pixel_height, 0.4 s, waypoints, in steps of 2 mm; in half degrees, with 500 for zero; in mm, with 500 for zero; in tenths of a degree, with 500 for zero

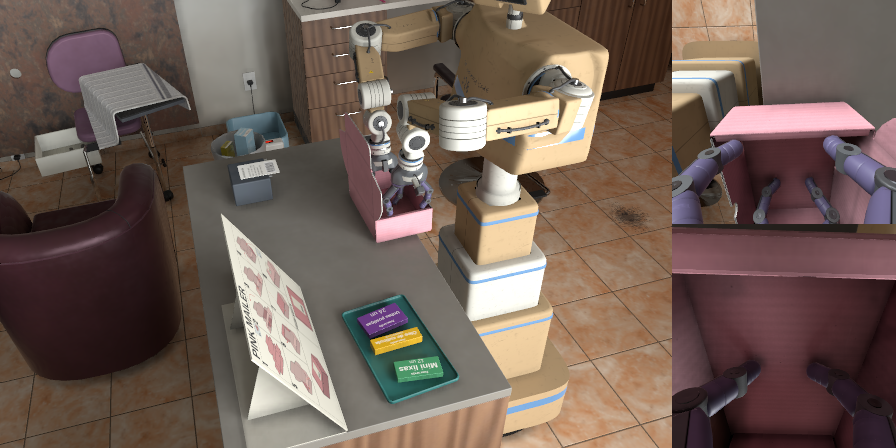R 83 1025 1434, 7 97 -23, 96 0 27, 42, tips 0 -30 146, 0 29 146. L 131 956 1308, -4 99 14, -96 0 -28, 73, tips 0 44 145, 0 -45 145. Base. Camera 1924, -3 61 79, 100 5 0

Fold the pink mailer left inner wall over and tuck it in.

R383201449500500500517t500496501i500513503 L404207483500500500496t500499501i500503503 B500500500
